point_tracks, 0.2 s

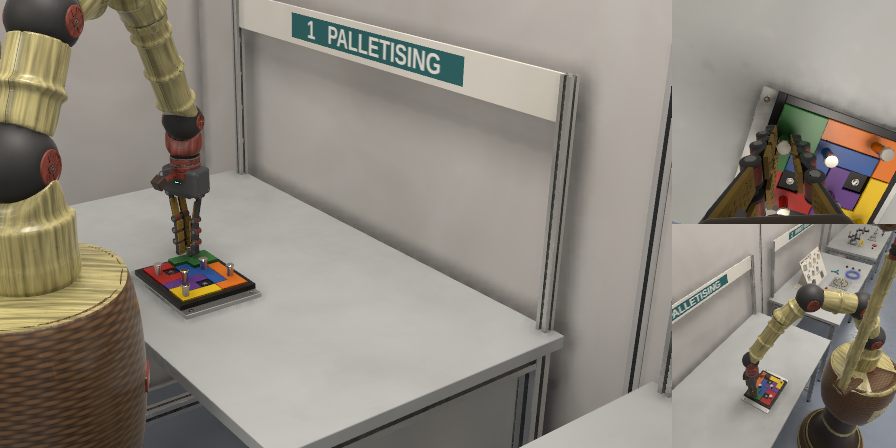R -316 45 2071, -1 93 38, 85 21 -48, 15. Base. Camera 888, 1 -93 -38
0: (185.8, 191.5, 2.026)
1: (182.1, 242.0, 2.079)
2: (194.8, 245.5, 2.062)
base: (0.000, 0.000, 0.000)

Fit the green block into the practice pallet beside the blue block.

0: (185.9, 193.8, 2.027)
1: (183.6, 244.5, 2.079)
2: (193.7, 247.3, 2.065)
